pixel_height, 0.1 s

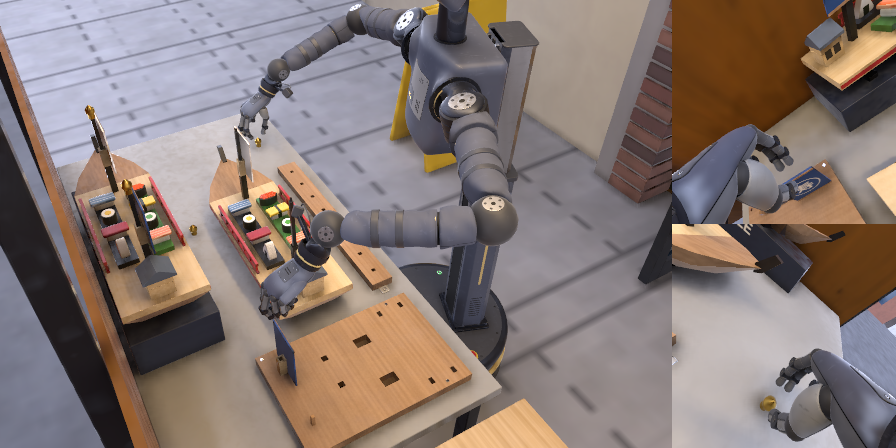R -280 1176 1755, 0 100 0, -87 0 -49, 30, tips 15 24 124, 24 69 125, 6 70 125, -10 40 66, -21 39 60. L -128 1023 870, -2 100 3, 87 1 49, 19, tips 15 -30 124, 23 -64 125, 6 -64 125, -10 -41 66, -21 -39 60. Base. Camera 1205, -1 67 74, 100 1 0

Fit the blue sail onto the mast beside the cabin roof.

R255132030500500500501t500500500i500500500m500500500r499500500l500500501 L286328163498500498500t500500500i500500500m500500500r500500500l500500500 B500500500
